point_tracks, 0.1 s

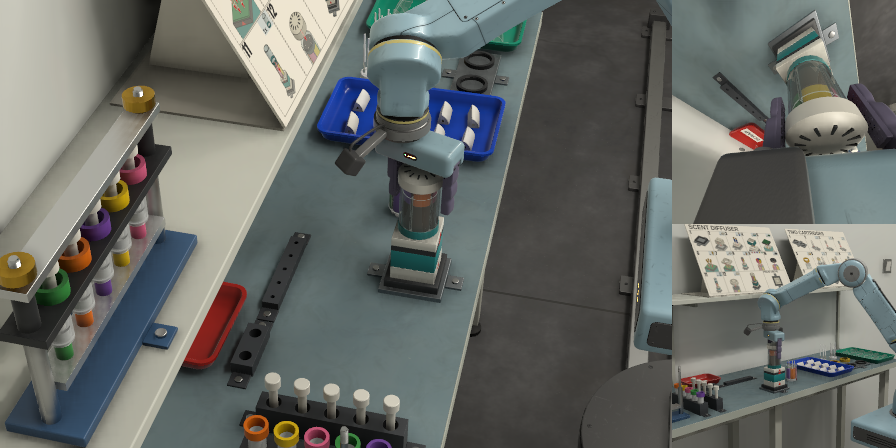R 81 -48 1420, 0 77 63, 84 34 -42, 63. Camera 1001, 0 -78 -63
0: (401.8, 105.9, 1.344)
1: (370.5, 174.8, 1.438)
2: (427.2, 195.8, 1.403)

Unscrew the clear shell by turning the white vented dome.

0: (409.1, 107.3, 1.354)
1: (385.9, 170.3, 1.457)
2: (425.8, 202.4, 1.404)
